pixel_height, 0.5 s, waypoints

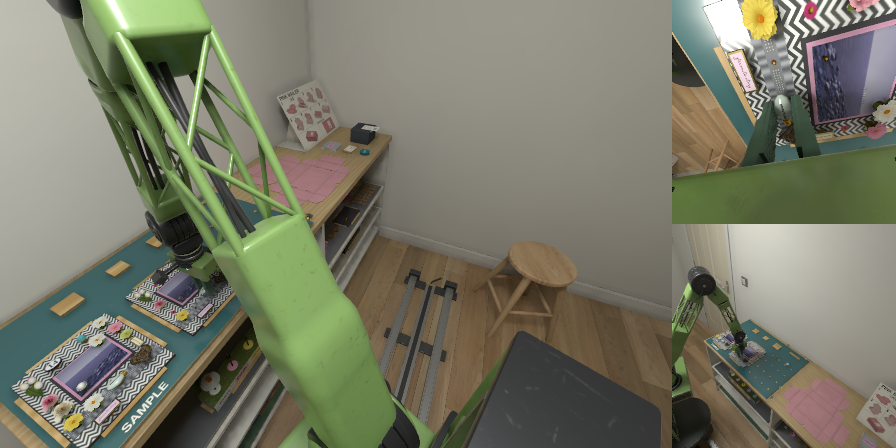R -349 630 492, 0 100 0, -91 0 41, 20. Base. Camera 671, 0 63 78, 100 0 0

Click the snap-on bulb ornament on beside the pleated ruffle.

R208294022500500500494 B500500500
